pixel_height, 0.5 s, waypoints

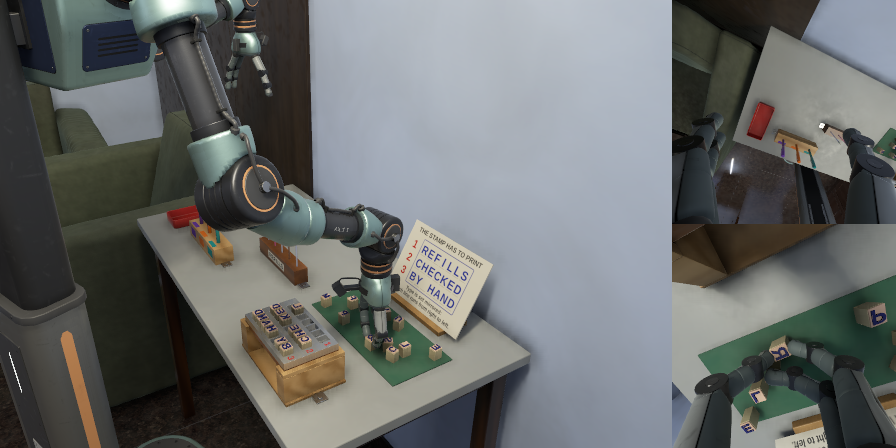R 71 700 919, 0 100 0, -20 0 98, 2, tips 0 -19 145, 12 12 145, -12 -12 128. L -242 358 1581, 0 100 0, 78 0 -62, 126, tips 0 75 145, 12 -74 147, -12 -74 147. Base. Camera 733, 0 44 90, 100 1 0

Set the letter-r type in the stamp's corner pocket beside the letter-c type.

R373324059500502500498t500507498i500494498m500500500 L248086375500500500500 B500500500
